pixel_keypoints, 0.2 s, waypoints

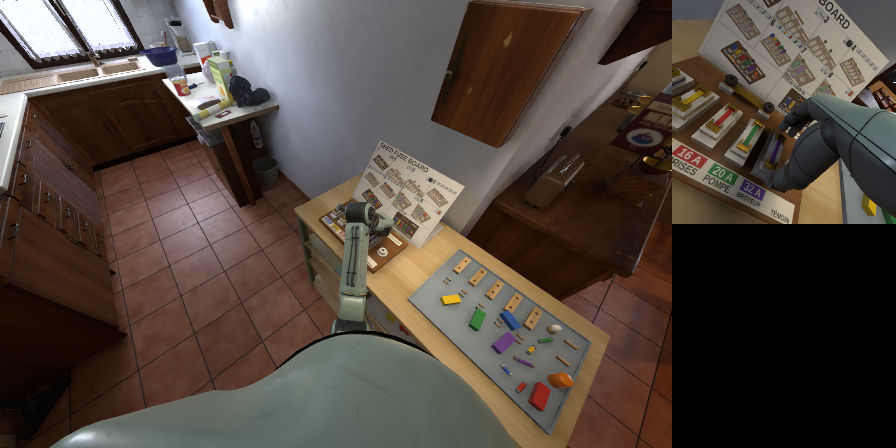R 153 48 900, 0 65 76, 78 -48 41, 76, tips 19 8 149, 31 103 150, 8 103 150, -13 51 67. Base. Camera 1614, 0 -65 -76

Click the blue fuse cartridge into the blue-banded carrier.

R545484468530525467550506474t501495500i500505500m500506500r500499506 B500500500
